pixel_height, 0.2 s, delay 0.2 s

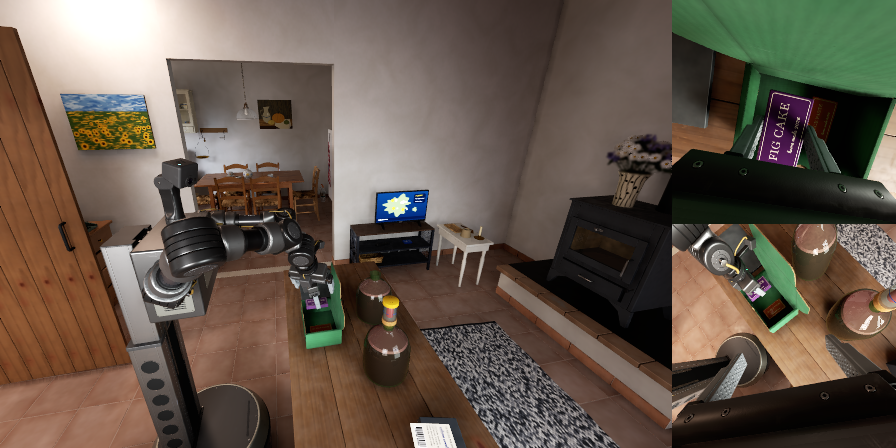R -72 544 801, 11 88 45, 97 0 -25, 110. L -86 820 1086, 21 98 4, 19 0 -98, 55. Base. Camera 930, 0 37 93, 100 0 0

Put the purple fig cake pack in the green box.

R313286385 L317305086500500500498 B500500500
